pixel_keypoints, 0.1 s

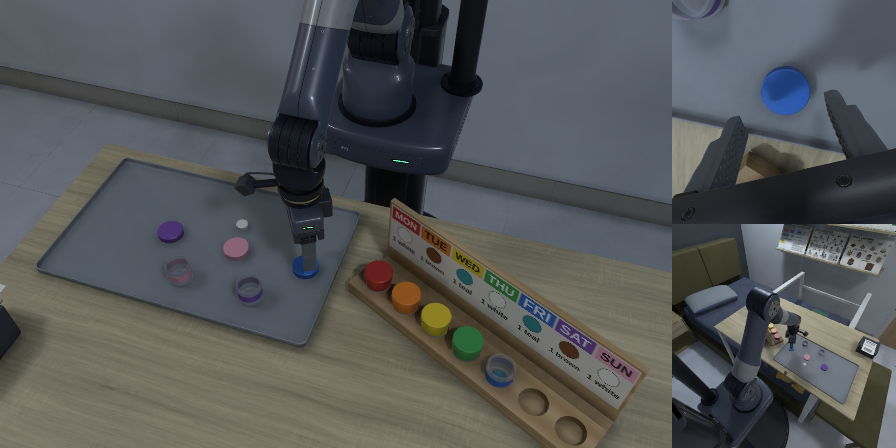R -50 38 1063, 2 68 73, -22 -71 67, 64. Base. Camera 871, -1 -68 -74

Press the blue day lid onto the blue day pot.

R465464511 B500500500
